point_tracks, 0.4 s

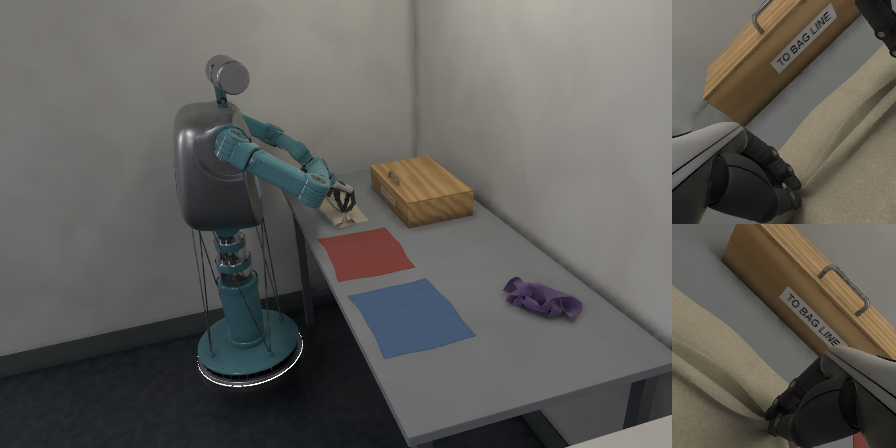R 31 -60 2201, 3 90 43, 96 -14 24, 0, tips 13 44 124, 21 51 126, 5 55 124. L -44 -131 2363, 2 90 43, -96 14 -24, 0, tips 16 -45 124, 23 -57 125, 5 -54 123. Base. Camera 963, -8 -89 -44
0: (342.2, 179.9, 2.149)
1: (340.4, 208.3, 2.199)
2: (345.2, 207.7, 2.203)
3: (0.013, 0.044, 0.124)
4: (0.021, 0.051, 0.126)
5: (0.005, 0.055, 0.124)
10: (323.9, 166.1, 2.311)
11: (322.6, 192.9, 2.360)
12: (327.1, 192.3, 2.365)
13: (0.016, -0.045, 0.124)
14: (0.023, -0.057, 0.125)
15: (0.005, -0.054, 0.123)
base: (0.000, 0.000, 0.000)

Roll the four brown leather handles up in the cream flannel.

0: (343.5, 181.1, 2.153)
1: (340.9, 209.5, 2.201)
2: (345.7, 208.9, 2.206)
3: (0.018, 0.069, 0.112)
4: (0.019, 0.031, 0.117)
5: (0.004, 0.050, 0.122)
10: (325.3, 166.7, 2.314)
11: (323.4, 193.5, 2.362)
12: (327.9, 193.0, 2.367)
13: (0.018, -0.069, 0.112)
14: (0.020, -0.040, 0.118)
15: (0.005, -0.050, 0.121)
